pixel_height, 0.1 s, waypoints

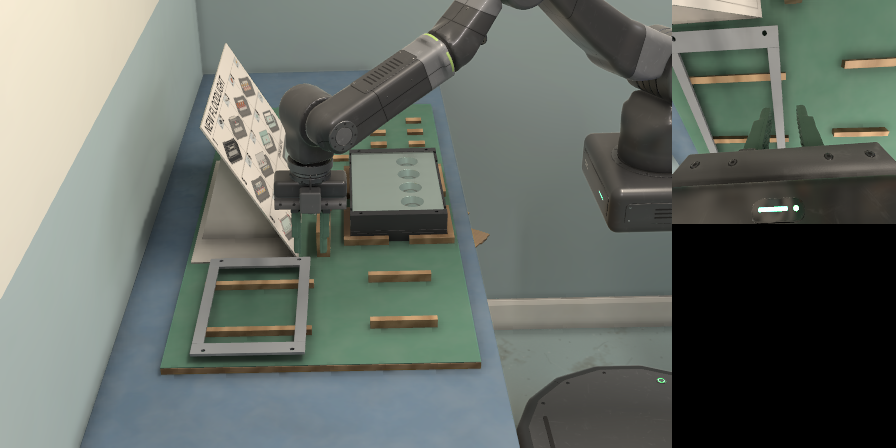R -64 821 1410, -4 100 -2, 100 4 3, 30. Base. Camera 932, -1 49 87, 100 3 0

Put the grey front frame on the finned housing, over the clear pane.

R302250107501503496500 B500500500
